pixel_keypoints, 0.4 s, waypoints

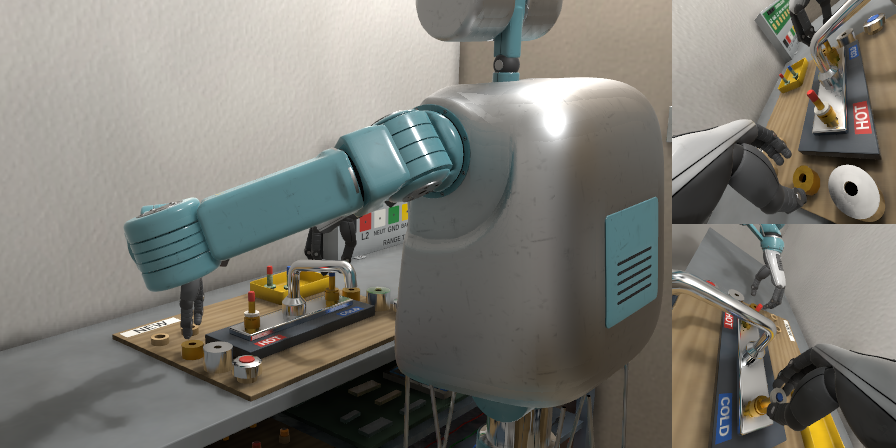R -8 82 1549, 0 97 23, -100 2 -7, 18, tips 15 30 124, 24 62 125, 6 64 125. L -245 167 1365, 0 97 23, 4 23 -97, 45, tips 15 -17 124, 24 -76 126, 6 -77 126. Base. Camera 546, 0 -97 -23

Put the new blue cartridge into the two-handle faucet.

R495488503501579503489580503t501508498i499496499m500497499 L352544500352656502357638498t500500500i500501500m500501500 B500500500
